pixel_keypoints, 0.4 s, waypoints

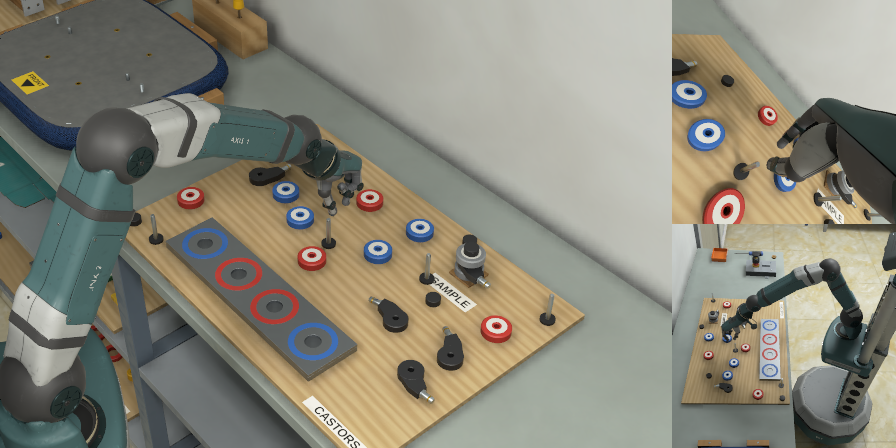R 6 -35 1803, 0 75 66, 67 -49 55, 9, tips 15 30 124, 15 63 125, 6 44 74. Base. Camera 1264, 0 -75 -66

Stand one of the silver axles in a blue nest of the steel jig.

R492394499486484498499469500t500500500i500500500m500501500 B500500500
